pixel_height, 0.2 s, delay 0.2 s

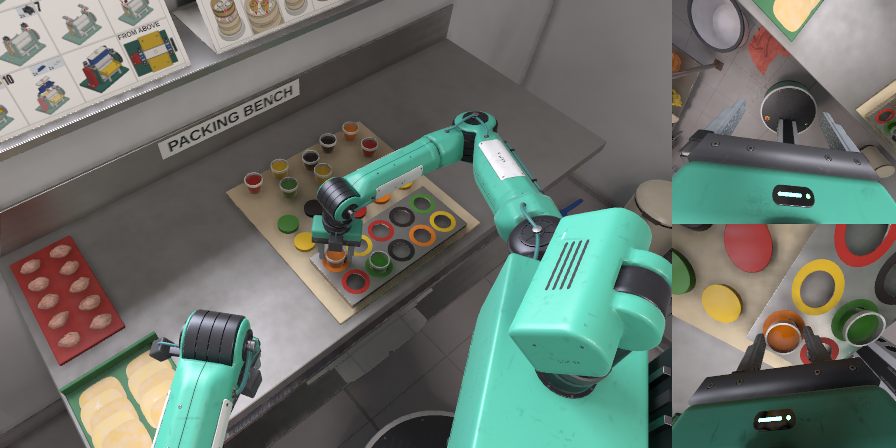R 29 1030 689, 0 100 0, 100 0 -9, 56. L -133 822 277, 0 100 0, 35 0 94, 110. Base. Camera 1083, 2 80 60, 100 -3 0

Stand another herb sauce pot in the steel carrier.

R335253057500500500506 L236395261 B500500500
